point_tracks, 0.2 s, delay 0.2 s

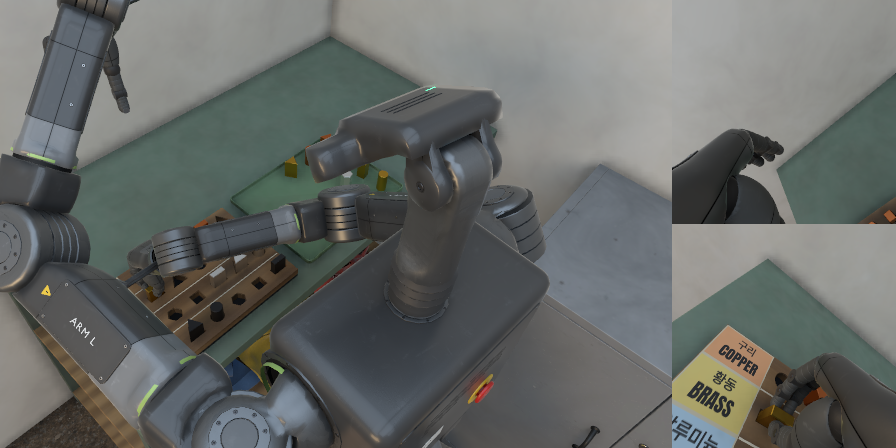R -351 121 1108, -6 66 75, -71 -56 42, 10, tips 15 34 124, 24 59 125, 6 60 125, -10 43 56, -22 42 51. L -348 -206 862, -7 65 75, 69 58 -44, 96, tips 15 12 123, 21 -106 124, 4 -106 125, -13 -107 122, -28 -104 102. Base. Camera 992, 7 -65 -75
0: (140.0, 247.2, 1.018)
1: (156.5, 291.0, 1.102)
2: (147.3, 281.5, 1.115)
3: (0.015, 0.034, 0.124)
4: (0.024, 0.059, 0.125)
5: (0.006, 0.060, 0.125)
6: (-0.010, 0.043, 0.056)
7: (-0.022, 0.042, 0.051)
10: (80.0, 9.7, 0.771)
11: (122.0, 103.6, 0.836)
12: (82.2, 66.9, 0.887)
13: (0.015, 0.012, 0.123)
14: (0.021, -0.106, 0.124)
15: (0.004, -0.106, 0.125)
16: (-0.013, -0.107, 0.122)
17: (-0.028, -0.104, 0.102)
base: (0.000, 0.000, 0.000)

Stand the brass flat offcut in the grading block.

0: (138.8, 241.2, 1.008)
1: (158.6, 289.0, 1.087)
2: (143.5, 273.4, 1.108)
3: (0.015, 0.023, 0.124)
4: (0.024, 0.071, 0.125)
5: (0.006, 0.071, 0.125)
6: (-0.010, 0.042, 0.059)
7: (-0.022, 0.041, 0.054)
10: (80.0, 9.7, 0.772)
11: (121.9, 103.5, 0.836)
12: (82.1, 66.9, 0.887)
